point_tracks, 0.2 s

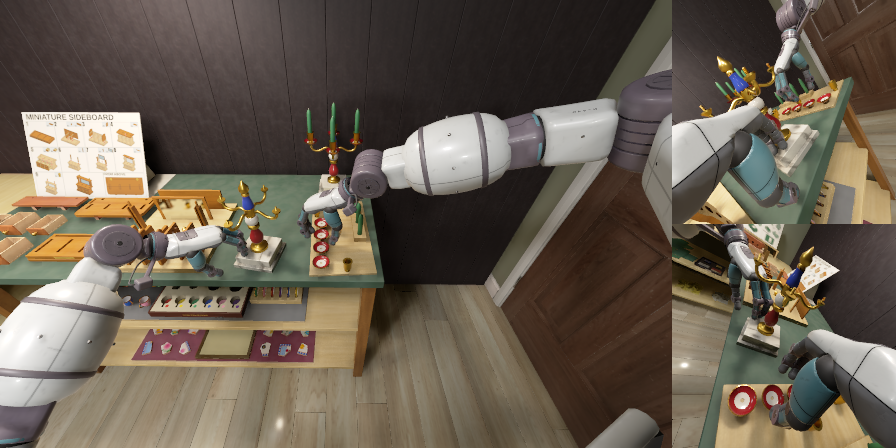R -44 32 727, -4 76 65, -88 -33 33, 56, tips 21 20 153, 34 96 154, 9 96 154. L -295 102 697, 26 56 79, -69 68 -26, 61, tips 22 -17 153, 30 -99 155, 6 -99 154. Base. Head -24 40. Camera 564, 0 -77 -63
0: (319.6, 200.0, 0.649)
1: (331.2, 238.6, 0.714)
2: (308.6, 229.6, 0.739)
3: (0.021, 0.020, 0.153)
4: (0.034, 0.096, 0.154)
5: (0.009, 0.096, 0.154)
10: (199.3, 237.6, 0.602)
11: (217.0, 270.4, 0.686)
12: (240.2, 249.4, 0.707)
13: (0.022, -0.017, 0.153)
14: (0.030, -0.099, 0.155)
15: (0.006, -0.099, 0.154)
base: (0.000, 0.000, 0.000)
head: (-0.422, 0.690)

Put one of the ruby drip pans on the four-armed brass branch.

0: (319.2, 200.8, 0.654)
1: (330.8, 239.2, 0.718)
2: (308.5, 230.4, 0.744)
3: (0.022, 0.020, 0.153)
10: (202.8, 240.9, 0.615)
11: (220.5, 272.3, 0.697)
12: (239.7, 255.7, 0.717)
15: (0.006, -0.089, 0.154)
